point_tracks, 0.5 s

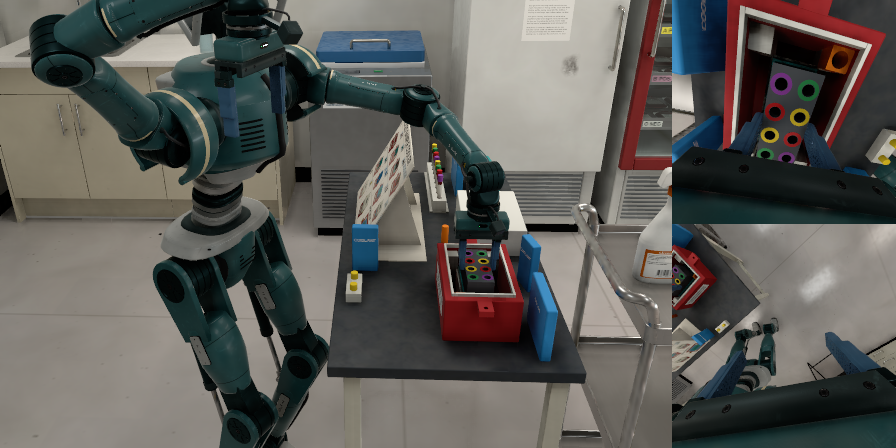R -120 -161 989, 2 89 46, -48 41 -77, 110. L 314 88 1469, 1 89 46, -100 -2 7, 56. Base. Camera 880, -2 -89 -46
0: (248.4, 33.3, 0.933)
1: (278.9, 103.4, 1.039)
2: (228.5, 128.3, 0.938)
10: (481.1, 214.2, 1.414)
11: (459.1, 262.3, 1.472)
12: (493.9, 263.0, 1.467)
base: (0.000, 0.000, 0.000)

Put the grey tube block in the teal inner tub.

0: (248.6, 33.6, 0.933)
1: (279.1, 103.6, 1.039)
2: (228.8, 128.5, 0.938)
10: (479.7, 227.9, 1.429)
11: (455.5, 274.9, 1.487)
12: (495.4, 275.6, 1.481)
